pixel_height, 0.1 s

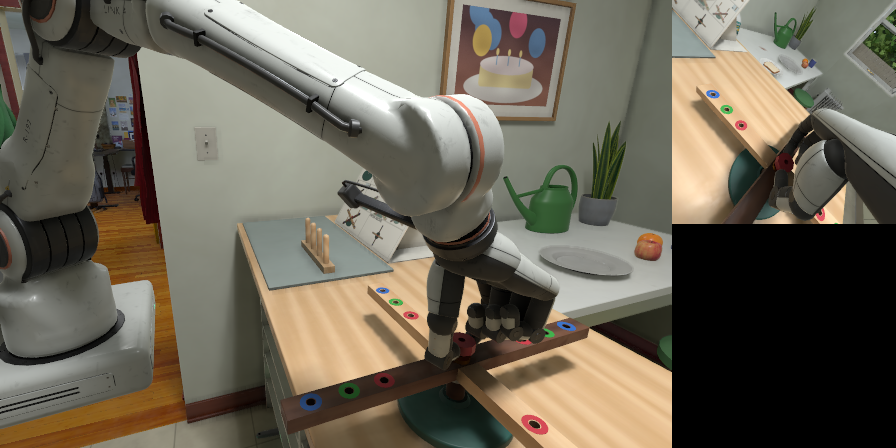R 164 281 379, -1 100 1, 79 1 61, 13, tips 24 42 154, 25 90 156, 9 61 100, -14 58 89, -30 56 80. Base. Camera 367, 0 28 96, 100 -1 0

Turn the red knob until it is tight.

R461352088498537499487t501506498i501493498m500500496r500501496l501501497 B500500500
